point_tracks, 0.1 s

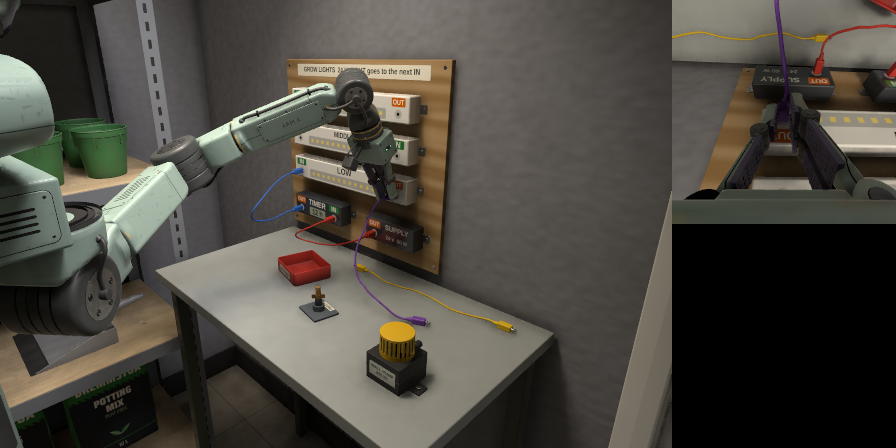R 114 -75 1027, 33 72 61, -71 -24 67, 13. Base. Camera 1323, -2 -94 -35
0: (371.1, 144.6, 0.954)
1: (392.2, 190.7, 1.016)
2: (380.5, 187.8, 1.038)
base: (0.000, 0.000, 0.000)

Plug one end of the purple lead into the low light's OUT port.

0: (371.1, 144.1, 0.954)
1: (394.9, 190.9, 1.011)
2: (377.9, 186.8, 1.043)
